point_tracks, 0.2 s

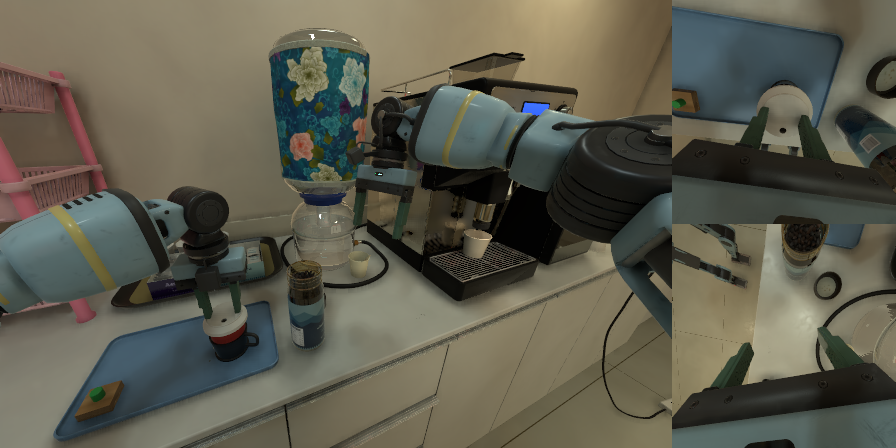R 86 4 476, -13 96 24, -71 -26 65, 90. L -226 168 447, 0 92 38, 96 -11 26, 42. Base. Head -17 22. Camera 435, 0 -93 -38
0: (385.9, 167.2, 0.447)
1: (398.5, 232.4, 0.440)
2: (355.2, 218.5, 0.512)
10: (209.0, 254.9, 0.401)
11: (238.6, 304.1, 0.455)
12: (204.5, 310.5, 0.439)
base: (0.000, 0.000, 0.000)
head: (-0.300, 0.386)

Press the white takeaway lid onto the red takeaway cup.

0: (385.4, 167.3, 0.449)
1: (398.1, 232.2, 0.441)
2: (355.0, 218.4, 0.513)
10: (197.3, 247.0, 0.388)
11: (229.1, 299.0, 0.441)
12: (193.4, 305.3, 0.425)
